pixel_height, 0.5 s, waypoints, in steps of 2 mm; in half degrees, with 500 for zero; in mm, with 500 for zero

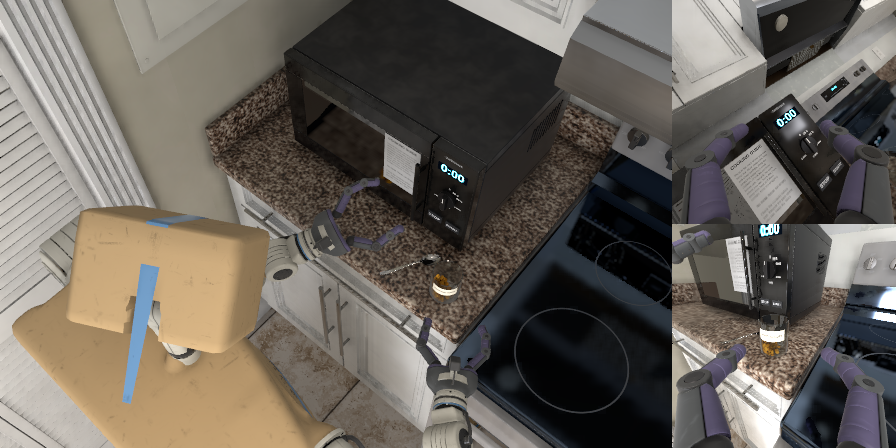R 188 1184 541, 16 15 98, 99 1 -17, 88, tips 0 -53 146, 0 52 146. L 56 1031 725, 89 -36 27, 44 58 -68, 84, tips 0 51 146, 0 -50 147. Camera 2183, -3 83 55, 100 4 0

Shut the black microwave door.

done
